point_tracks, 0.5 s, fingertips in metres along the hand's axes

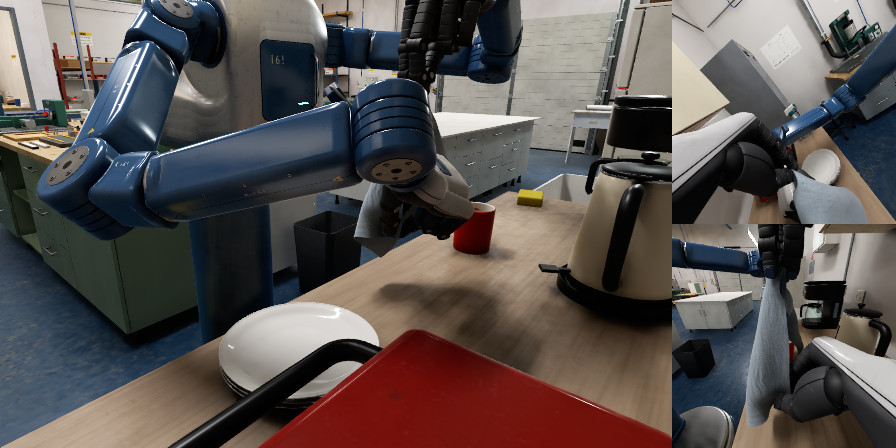R 96 0 671, -23 57 79, 85 -27 45, 0, tips 19 58 177, 36 70 178, 9 74 178, -14 58 84, -30 58 76. L 123 -207 624, -21 98 5, 57 9 82, 0, tips 21 -61 176, 36 -72 179, 9 -71 177, -15 -61 79, -31 -59 72. Camera 344, 0 -95 -32
0: (424.3, 173.8, 0.577)
1: (389.7, 224.8, 0.667)
2: (399.4, 221.4, 0.676)
3 thumb: (0.019, 0.058, 0.177)
4 index: (0.036, 0.070, 0.178)
5 middle: (0.009, 0.074, 0.178)
6 ring: (-0.014, 0.058, 0.084)
7 little: (-0.030, 0.058, 0.076)
10: (434.8, 5.8, 0.618)
11: (419.7, 87.9, 0.632)
12: (414.3, 83.1, 0.616)
13 thumb: (0.021, -0.061, 0.176)
14 index: (0.036, -0.072, 0.179)
15 middle: (0.009, -0.071, 0.177)
16 ring: (-0.015, -0.061, 0.079)
17 little: (-0.031, -0.059, 0.072)

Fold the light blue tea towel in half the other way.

0: (424.2, 174.0, 0.577)
1: (389.6, 224.9, 0.667)
2: (399.3, 221.6, 0.676)
3 thumb: (0.025, 0.093, 0.162)
4 index: (0.029, 0.055, 0.171)
5 middle: (0.007, 0.059, 0.170)
6 ring: (-0.015, 0.061, 0.080)
7 little: (-0.031, 0.060, 0.072)
10: (435.0, 5.4, 0.618)
11: (419.7, 87.5, 0.632)
12: (414.3, 82.8, 0.616)
13 thumb: (0.026, -0.093, 0.162)
14 index: (0.029, -0.054, 0.171)
15 middle: (0.007, -0.057, 0.170)
17 little: (-0.030, -0.058, 0.073)
